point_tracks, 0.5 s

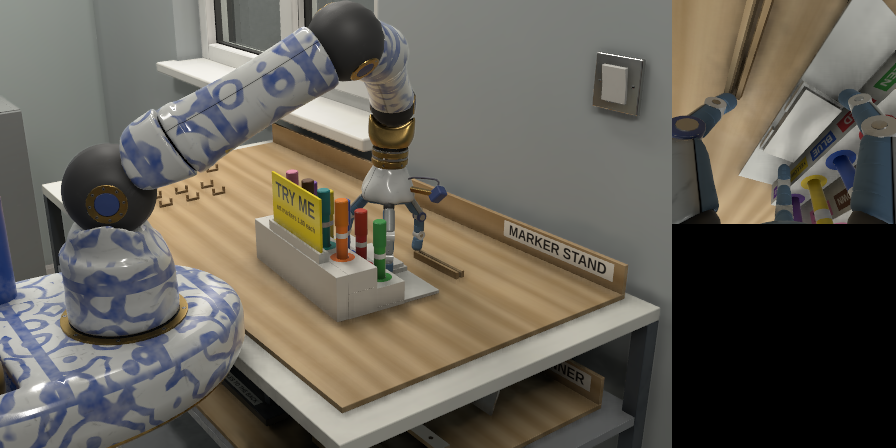R 82 42 1449, -4 94 35, -86 15 -49, 127, tips 0 -66 147, 65 37 147, -64 37 146. Base. Camera 612, -2 -93 -37
0: (387.5, 180.4, 1.408)
1: (418.8, 241.2, 1.485)
2: (346.3, 255.2, 1.413)
3: (0.000, -0.066, 0.147)
4: (0.065, 0.037, 0.147)
5: (-0.064, 0.037, 0.146)
base: (0.000, 0.000, 0.000)

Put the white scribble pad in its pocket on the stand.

0: (396.1, 134.2, 1.387)
1: (429.3, 197.7, 1.466)
2: (353.1, 210.8, 1.392)
3: (0.000, -0.075, 0.146)
5: (-0.064, 0.038, 0.146)
base: (0.000, 0.000, -0.001)
